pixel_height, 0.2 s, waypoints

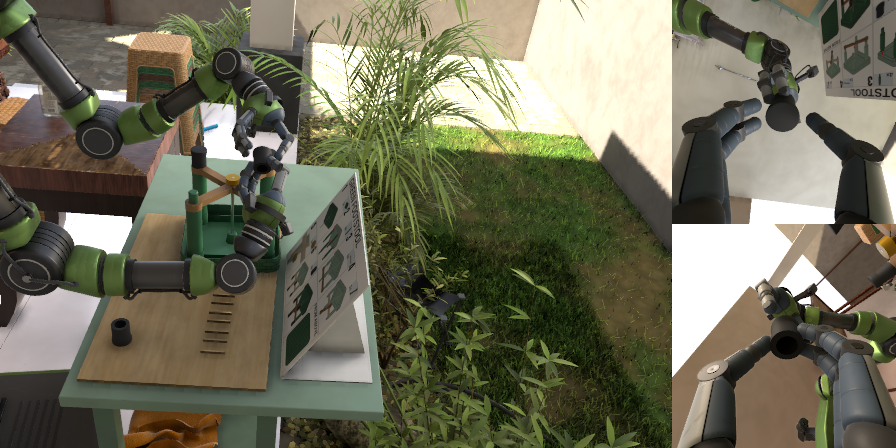R -83 620 1103, -12 -31 94, -73 67 13, 24, tips 0 -20 144, 12 22 146, -12 21 146. L -88 609 1149, 9 34 -94, 95 25 18, 49, tips 0 33 145, 12 -32 146, -12 -33 146. Base. Camera 950, 6 56 83, 99 -10 0

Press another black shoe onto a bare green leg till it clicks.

R262165330500500500485t500527488i500474489m500474489 L262152338500500500491t500497500i500504500m500505500 B500500500
